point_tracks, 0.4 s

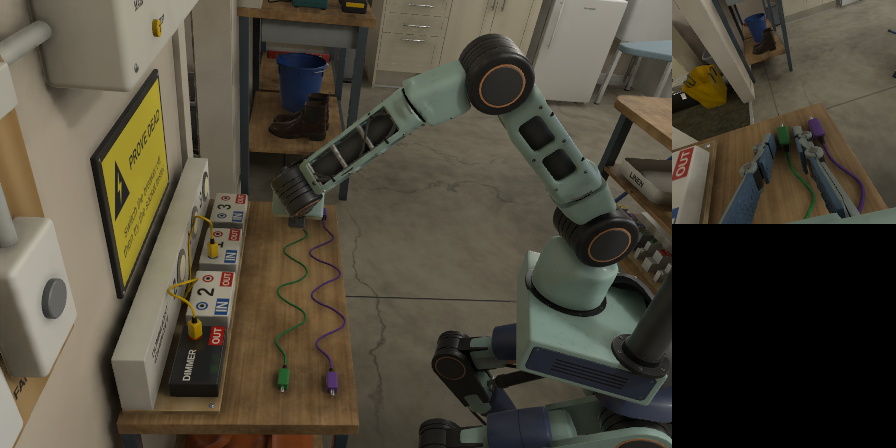R -78 -29 1129, -5 9 99, 100 8 4, 30. Base. Camera 645, 10 -82 -57
0: (298.2, 202.5, 1.010)
1: (288.2, 208.8, 1.128)
2: (310.7, 210.6, 1.130)
base: (0.000, 0.000, 0.000)

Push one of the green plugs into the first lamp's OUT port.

0: (297.9, 204.3, 1.012)
1: (290.3, 210.5, 1.131)
2: (308.3, 211.9, 1.132)
